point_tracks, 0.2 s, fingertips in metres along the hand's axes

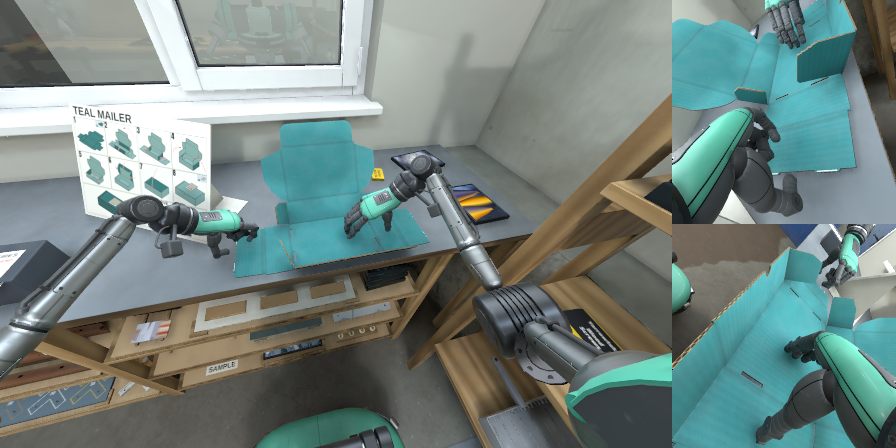R 95 20 639, -8 62 78, -97 13 -21, 96, tips 15 -11 123, 21 106 124, 4 105 126, -13 106 122, -28 105 102. L -249 61 580, 5 65 76, -80 48 -36, 29, tips 16 -16 107, 16 -77 108, 6 -43 75, -10 -40 66, -21 -39 60. Base. Head -12 36. Camera 1262, 3 -70 -71
0: (377.9, 200.7, 0.546)
1: (386.9, 227.3, 0.651)
2: (348.7, 232.9, 0.628)
3 thumb: (0.015, -0.011, 0.123)
4 index: (0.021, 0.106, 0.124)
5 middle: (0.004, 0.105, 0.126)
6 ring: (-0.013, 0.106, 0.122)
7 little: (-0.028, 0.105, 0.102)
10: (218.0, 215.1, 0.489)
11: (229.6, 251.5, 0.571)
12: (247.6, 241.7, 0.589)
13 thumb: (0.016, -0.016, 0.107)
14 index: (0.016, -0.077, 0.108)
15 middle: (0.006, -0.043, 0.075)
16 ring: (-0.010, -0.040, 0.066)
17 little: (-0.021, -0.039, 0.060)
base: (0.000, 0.000, 0.000)
head: (-0.202, 0.634)

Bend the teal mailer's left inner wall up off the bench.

0: (375.6, 204.3, 0.554)
1: (386.4, 229.9, 0.658)
2: (348.6, 236.5, 0.636)
3 thumb: (0.015, -0.012, 0.122)
4 index: (0.021, 0.106, 0.125)
5 middle: (0.005, 0.108, 0.126)
7 little: (-0.028, 0.106, 0.102)
10: (218.4, 215.1, 0.491)
11: (229.8, 251.4, 0.573)
12: (247.7, 241.6, 0.590)
15 middle: (0.007, -0.044, 0.075)
base: (0.000, 0.000, -0.001)
